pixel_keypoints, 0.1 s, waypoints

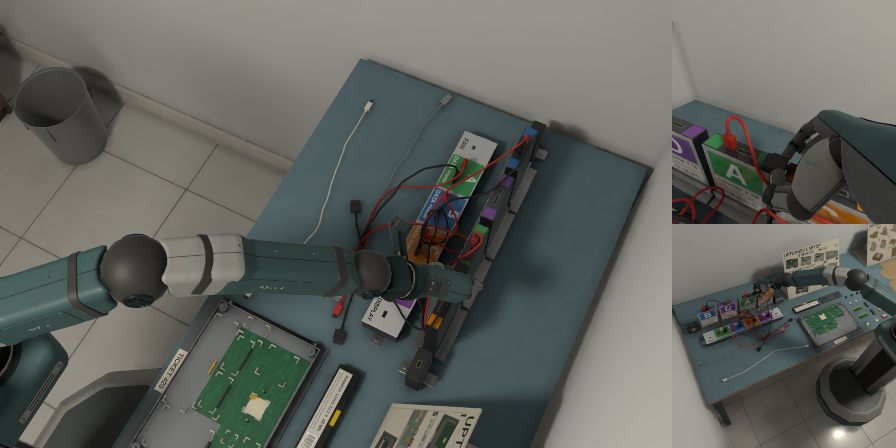R 220 92 1375, 31 -8 95, 89 38 -26, 9, tips 19 29 107, 18 63 109, 6 45 63. Base. Camera 1431, -7 -44 -89

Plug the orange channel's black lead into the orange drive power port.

R603601508616572502626579504t499502498i501495498m500499505 B501500500
